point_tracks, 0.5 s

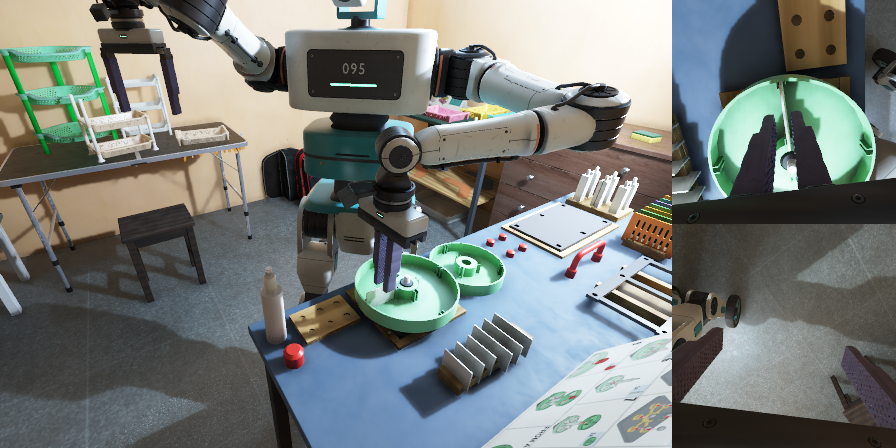R -447 -279 828, 0 86 50, -98 -10 18, 128. L 93 109 660, 0 86 50, -54 -43 73, 17. Base. Camera 517, 0 -86 -50
0: (134.6, 51.1, 0.768)
1: (176.8, 108.2, 0.815)
2: (122.5, 105.4, 0.841)
10: (388.7, 226.2, 0.599)
11: (377.7, 274.8, 0.673)
12: (389.9, 285.3, 0.647)
base: (0.000, 0.000, 0.000)

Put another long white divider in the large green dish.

0: (134.7, 51.1, 0.767)
1: (176.9, 108.2, 0.815)
2: (122.5, 105.4, 0.841)
10: (437.4, 230.6, 0.572)
11: (417.7, 283.5, 0.639)
12: (437.6, 289.4, 0.625)
